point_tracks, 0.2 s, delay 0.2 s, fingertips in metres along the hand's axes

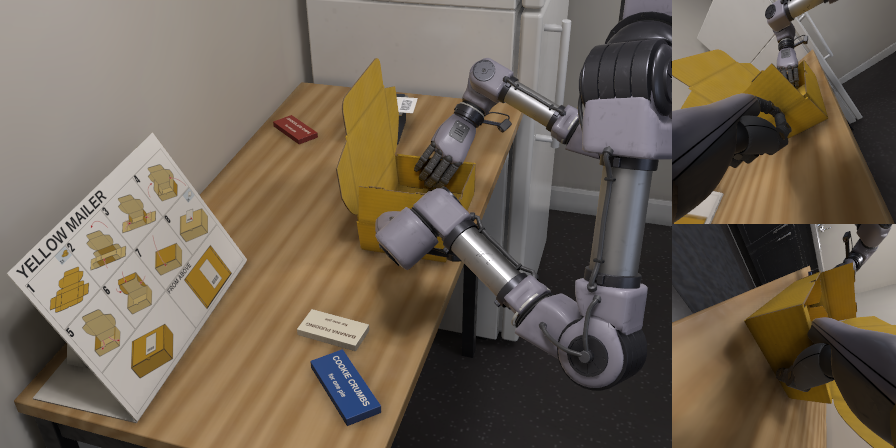R 208 -94 1763, -47 66 58, -25 53 -81, 4, tips 14 46 123, 22 66 123, 5 64 127, -12 64 121, -32 64 109. L 123 60 1466, -1 61 79, -6 79 -61, 0, tips 33 -78 94, 26 -108 122, 5 -40 64, -11 -37 59, -27 -36 54. Base. Camera 1809, -7 -82 -57
0: (465.4, 137.6, 1.693)
1: (434.4, 175.9, 1.772)
2: (432.7, 181.4, 1.753)
3 thumb: (0.014, 0.046, 0.123)
4 index: (0.022, 0.066, 0.123)
5 middle: (0.005, 0.064, 0.127)
6 ring: (-0.012, 0.064, 0.121)
7 little: (-0.032, 0.064, 0.109)
10: (410.5, 215.3, 1.371)
11: (404.8, 262.0, 1.460)
12: (404.8, 252.7, 1.472)
13 thumb: (0.033, -0.078, 0.094)
14 index: (0.026, -0.108, 0.122)
15 middle: (0.005, -0.040, 0.064)
16 ring: (-0.011, -0.037, 0.059)
17 little: (-0.027, -0.036, 0.054)
base: (0.000, 0.000, 0.000)

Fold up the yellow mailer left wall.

0: (467.0, 142.9, 1.693)
1: (434.9, 180.6, 1.772)
2: (433.4, 185.3, 1.756)
3 thumb: (0.020, 0.075, 0.107)
4 index: (0.022, 0.061, 0.122)
5 middle: (0.005, 0.049, 0.121)
6 ring: (-0.012, 0.061, 0.120)
10: (393.6, 213.3, 1.360)
11: (382.5, 251.9, 1.460)
12: (385.6, 242.4, 1.470)
13 thumb: (0.033, -0.078, 0.095)
14 index: (0.027, -0.114, 0.120)
16 ring: (-0.011, -0.037, 0.058)
